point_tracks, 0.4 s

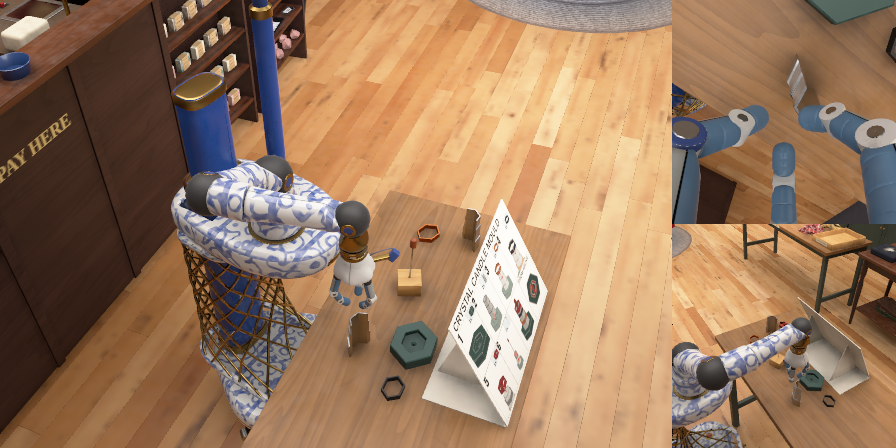R 45 168 1634, 5 71 70, -26 69 -68, 26, tips 0 -21 146, 18 10 147, -18 10 146. Base. Camera 1387, -3 -73 -68
0: (353.1, 261.5, 1.550)
1: (357.2, 289.6, 1.649)
2: (352.3, 304.9, 1.618)
3: (0.000, -0.021, 0.146)
4: (0.018, 0.010, 0.147)
5: (-0.018, 0.010, 0.146)
base: (0.000, 0.000, 0.000)

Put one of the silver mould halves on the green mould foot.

0: (351.7, 268.7, 1.552)
1: (355.1, 297.5, 1.650)
2: (350.1, 312.5, 1.618)
4: (0.018, 0.011, 0.147)
